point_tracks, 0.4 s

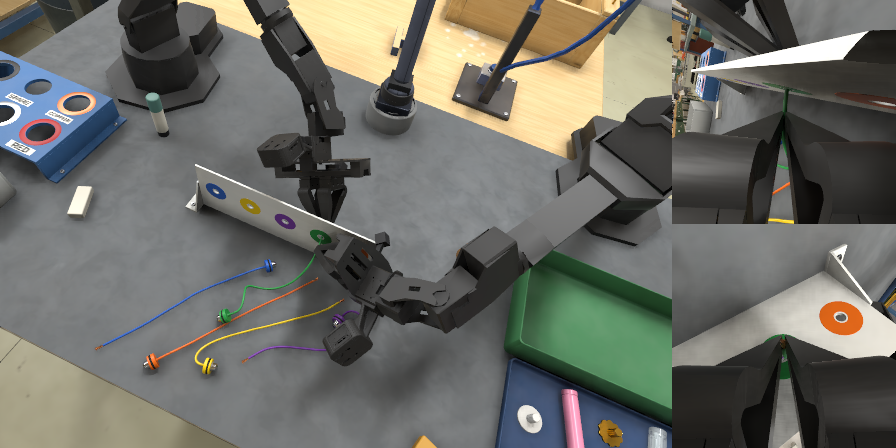R -17 5 598, 6 98 20, 85 6 -52, 2. L -24 43 576, -70 -25 67, 48 52 70, 0. Camera 565, 14 -53 -84
0: (318.6, 146.7, 0.575)
1: (317.8, 226.0, 0.604)
2: (329.8, 226.9, 0.593)
10: (382.8, 280.7, 0.496)
11: (322.5, 255.3, 0.583)
12: (315.5, 248.8, 0.569)

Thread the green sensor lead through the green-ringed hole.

0: (318.6, 146.7, 0.575)
1: (318.3, 226.1, 0.604)
2: (329.2, 226.8, 0.593)
10: (382.4, 280.8, 0.496)
11: (325.2, 257.4, 0.589)
12: (312.5, 245.7, 0.563)
